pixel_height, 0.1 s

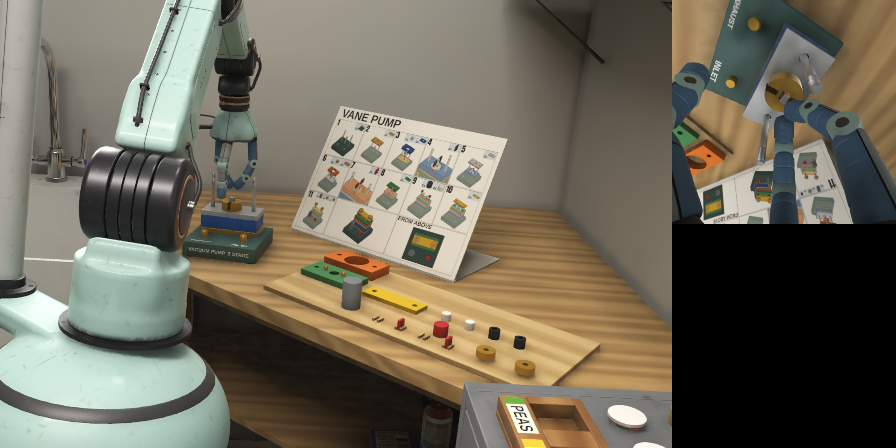R -180 421 1539, 1 100 1, 18 -1 98, 44, tips 0 -73 147, 7 4 147, -8 4 147. Base. Camera 558, 2 31 95, 100 -7 0

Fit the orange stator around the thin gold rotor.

R237166170500502500499t500500499i500500499m501500500 B500500500
